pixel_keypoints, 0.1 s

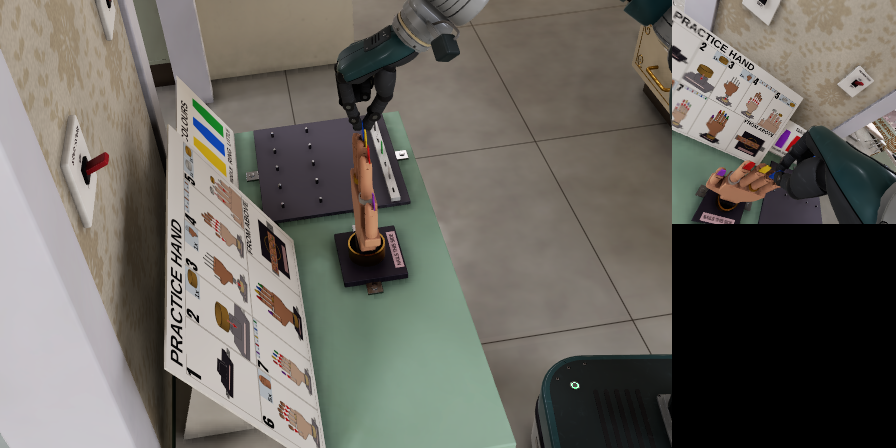R 35 -141 1089, -4 73 68, -100 -4 -2, 0, tips 15 40 124, 17 51 125, 6 45 63, -10 43 55, -22 42 51. Base. Camera 905, -6 -72 -69

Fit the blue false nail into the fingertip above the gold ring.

R529234502531349502516348502t501512496i501488496m500499500r500500500l500500500 B500500500
